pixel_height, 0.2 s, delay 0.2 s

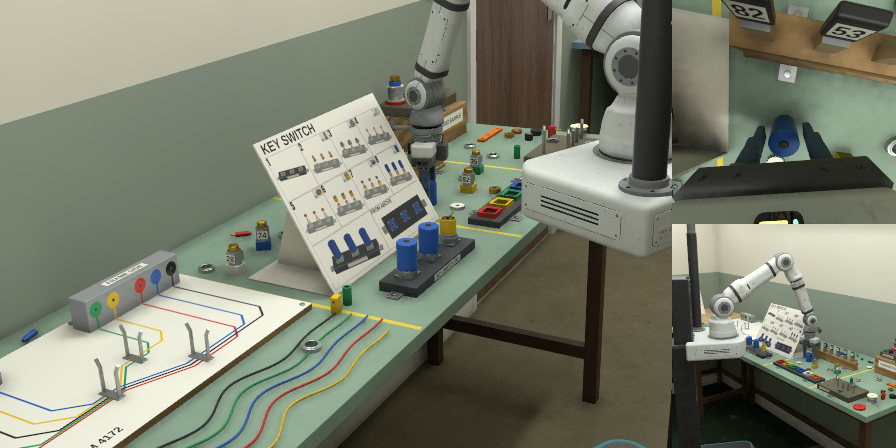R 167 654 1914, 0 100 -1, 29 1 96, 52. Base. Camera 683, -2 35 94, 100 6 0

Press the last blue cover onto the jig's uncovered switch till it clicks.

R427191028500500500473
